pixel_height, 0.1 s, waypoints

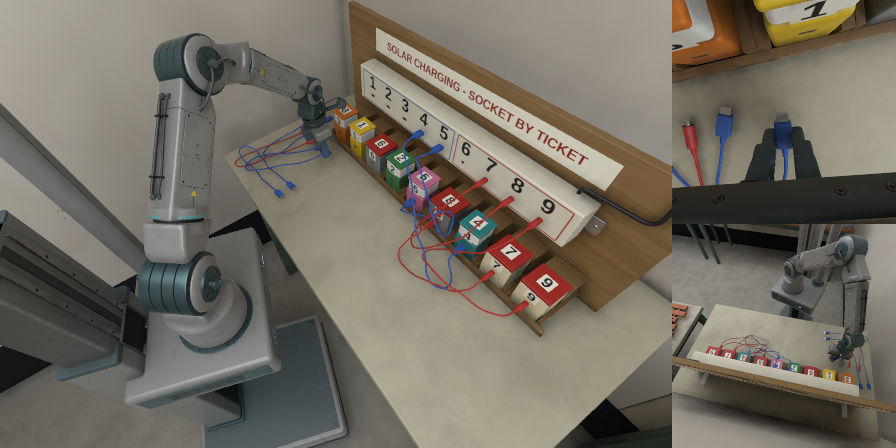R -114 737 830, 8 100 4, 43 0 -90, 16. Base. Camera 784, -8 80 59, 99 10 0

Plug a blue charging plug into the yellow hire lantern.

R341149056500492500484 B500500500
